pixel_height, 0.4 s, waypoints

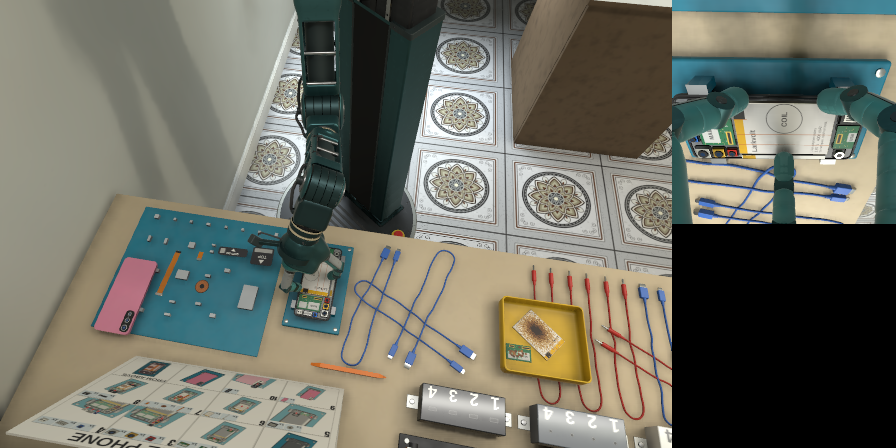R -66 819 337, 4 100 -1, 63 -2 77, 64, tips 0 -40 152, 33 19 151, -38 22 152. Base. Camera 860, -1 88 48, 100 1 0

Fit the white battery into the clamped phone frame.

R308271042500500500509t500496500i506504501m499500500 B500500500
